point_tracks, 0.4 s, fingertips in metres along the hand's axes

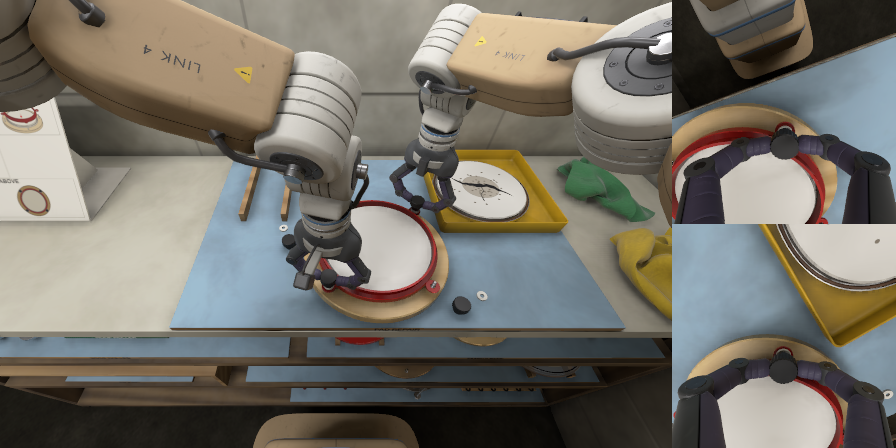R 165 -39 585, 0 66 75, 81 45 -39, 21, tips 0 -20 129, 0 18 130. L -11 94 470, 0 66 76, -95 -22 20, 21, tips 0 20 129, 0 -18 130. Base. Head 0 49. Camera 483, 0 -66 -75
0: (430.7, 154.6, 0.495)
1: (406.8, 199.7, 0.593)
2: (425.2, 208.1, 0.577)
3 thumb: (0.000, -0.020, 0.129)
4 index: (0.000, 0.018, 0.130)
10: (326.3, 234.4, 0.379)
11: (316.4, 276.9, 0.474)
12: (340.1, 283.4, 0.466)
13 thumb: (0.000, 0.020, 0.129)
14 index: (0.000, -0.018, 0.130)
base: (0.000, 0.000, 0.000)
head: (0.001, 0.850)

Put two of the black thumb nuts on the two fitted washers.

0: (430.2, 155.6, 0.495)
1: (414.3, 200.0, 0.595)
2: (416.6, 209.2, 0.577)
3 thumb: (0.000, -0.013, 0.126)
4 index: (0.000, 0.007, 0.125)
10: (326.2, 235.3, 0.380)
11: (325.6, 274.3, 0.479)
12: (330.5, 287.9, 0.462)
13 thumb: (0.000, 0.013, 0.126)
14 index: (0.000, -0.008, 0.125)
head: (0.003, 0.851)
